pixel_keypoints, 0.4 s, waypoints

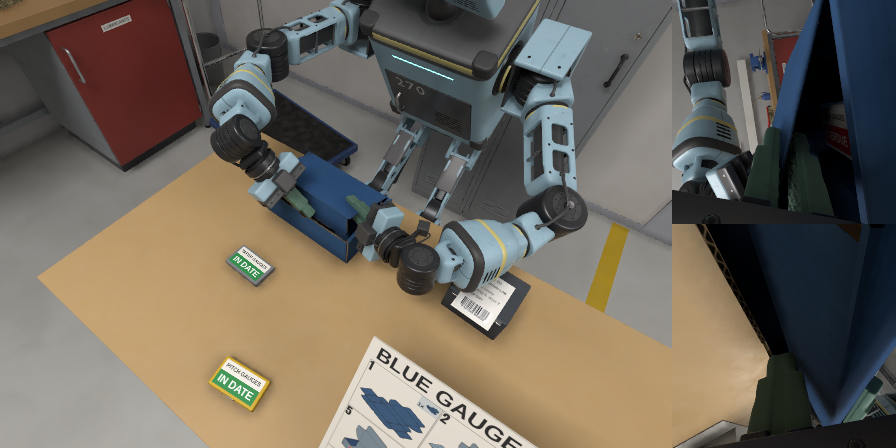R -61 -28 805, 61 63 49, 60 -76 23, 0. L 33 -42 795, -54 -59 60, -25 79 56, 8. Base. Camera 712, 3 -62 -79

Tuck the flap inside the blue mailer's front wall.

R429419489463487486471474490 L549521499514477500515465506 B500500500
